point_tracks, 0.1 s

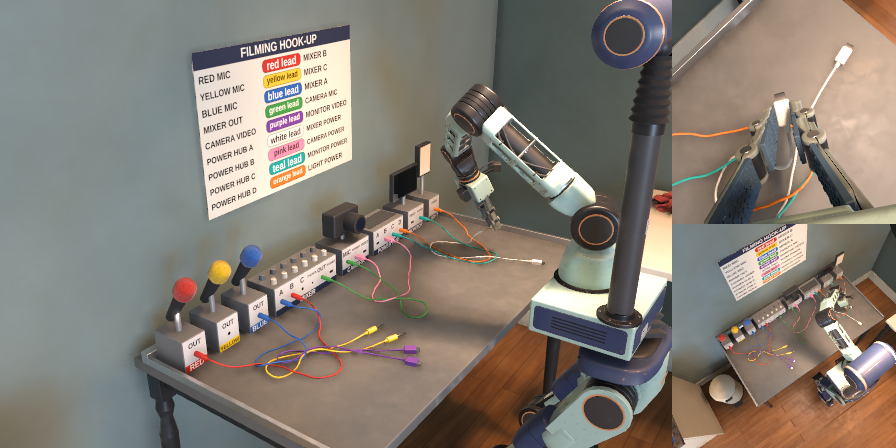R 469 -6 2019, 48 71 52, 40 35 -85, 16. Base. Camera 899, -3 -92 -39
0: (476.8, 191.6, 1.957)
1: (488.2, 218.8, 2.034)
2: (495.4, 223.0, 2.004)
base: (0.000, 0.000, 0.000)

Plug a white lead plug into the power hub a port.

0: (467.5, 192.9, 1.941)
1: (476.4, 219.8, 2.024)
2: (481.6, 221.7, 2.009)
